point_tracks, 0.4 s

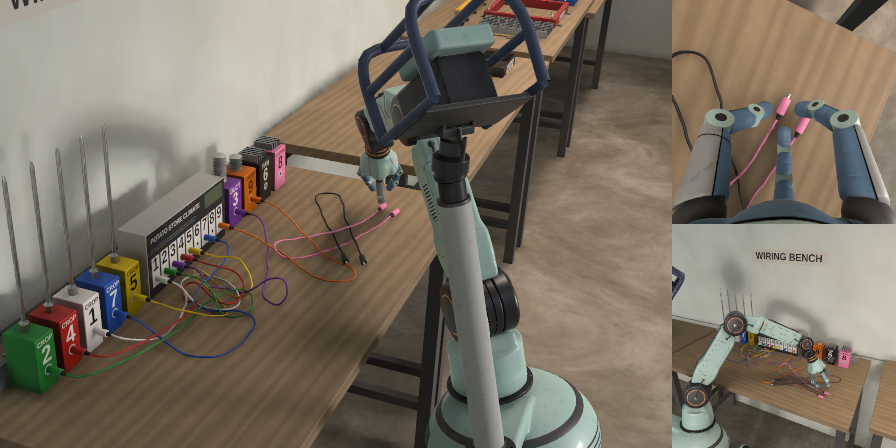R 113 -84 2299, 9 59 80, 86 36 -37, 30, tips 0 -23 146, 20 12 147, -20 11 147. Base. Camera 1005, 3 -89 -45
0: (377.6, 157.6, 2.204)
1: (371.6, 185.6, 2.309)
2: (389.2, 192.5, 2.290)
3: (0.000, -0.023, 0.146)
4: (0.020, 0.012, 0.147)
5: (-0.020, 0.011, 0.147)
base: (0.000, 0.000, 0.000)

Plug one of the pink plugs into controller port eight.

0: (379.3, 161.1, 2.211)
1: (374.6, 188.9, 2.316)
2: (391.7, 195.9, 2.296)
4: (0.019, 0.012, 0.147)
